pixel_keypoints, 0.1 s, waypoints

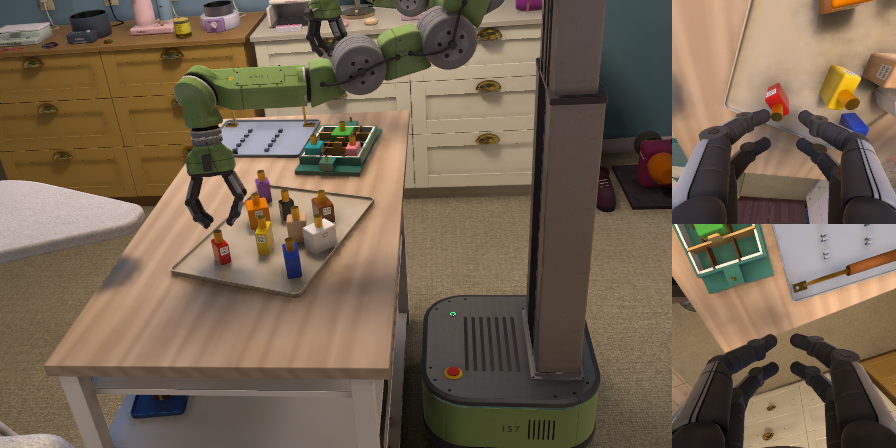R -22 -494 2008, 10 87 49, -88 -16 45, 14, tips 18 -15 146, 18 15 147, -18 15 146, -18 -15 146. L -233 -12 1411, 11 96 26, 99 -11 -2, 30, tips 18 23 147, 18 -23 147, -18 -23 146, -18 23 147. Base. Camera 768, -9 -86 -49

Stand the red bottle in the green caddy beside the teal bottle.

R487176500497240499485239501t500500500i500500500m500499500r500500500 L369410491390497491365500491t500500500i500500500m500500501r500499500 B501500500
